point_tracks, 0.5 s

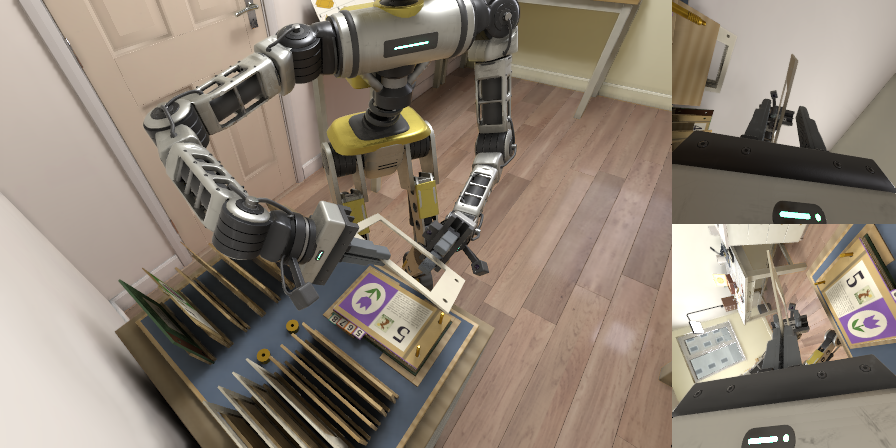R 65 47 526, 87 20 45, -43 76 49, 3. L 167 58 600, -51 25 -82, 43 -76 -50, 36. Base. Camera 642, -7 -70 -71
0: (306.0, 240.5, 0.472)
1: (382.0, 249.2, 0.521)
2: (374.7, 259.8, 0.532)
10: (449.3, 237.0, 0.699)
11: (442.1, 245.1, 0.586)
12: (423.4, 268.3, 0.614)
base: (0.000, 0.000, 0.000)

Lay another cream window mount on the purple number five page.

0: (306.0, 240.5, 0.472)
1: (381.6, 249.8, 0.521)
2: (375.1, 259.2, 0.531)
10: (449.4, 236.6, 0.699)
11: (435.9, 252.4, 0.596)
12: (429.4, 260.6, 0.606)
